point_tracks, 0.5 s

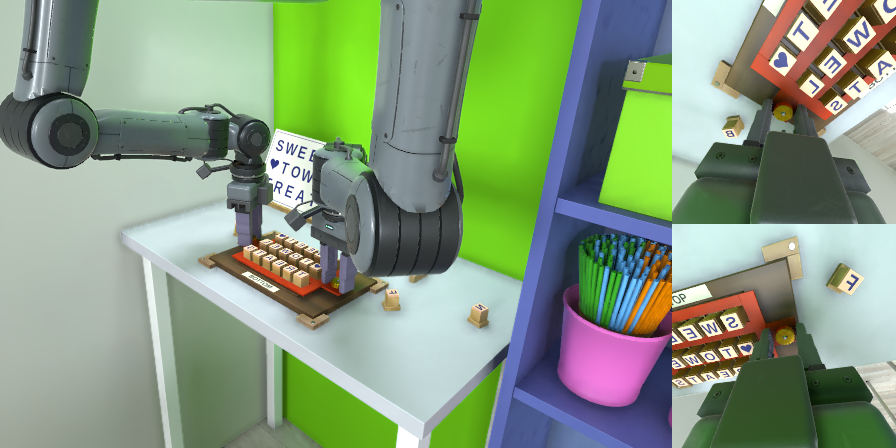R 3 97 914, -4 92 40, 70 31 -65, 34. L -175 24 1061, -4 92 40, -28 37 -89, 34. Base. Camera 495, 4 -92 -40
0: (339.7, 215.4, 0.866)
1: (326.3, 272.9, 0.931)
2: (347.9, 284.6, 0.896)
10: (247.4, 178.6, 1.013)
11: (243.3, 240.0, 1.037)
12: (254.4, 229.6, 1.085)
base: (0.000, 0.000, 0.000)

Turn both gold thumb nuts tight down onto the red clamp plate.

0: (340.3, 215.3, 0.865)
1: (322.5, 280.4, 0.905)
2: (351.7, 276.2, 0.923)
10: (247.4, 178.5, 1.013)
11: (257.9, 238.6, 1.046)
12: (240.3, 230.6, 1.077)
